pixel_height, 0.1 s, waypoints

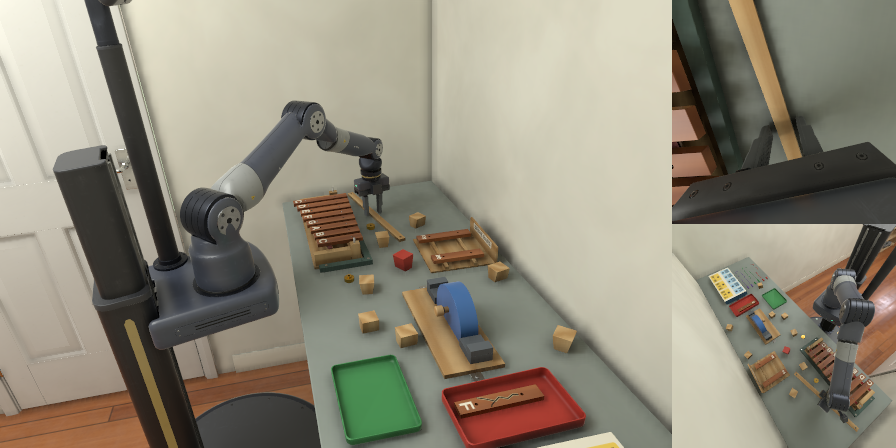R 64 718 1488, -1 100 -1, 93 1 36, 36. Base. Camera 737, -4 45 89, 100 9 0

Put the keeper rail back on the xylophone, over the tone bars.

R372211015500501500500 B500499499
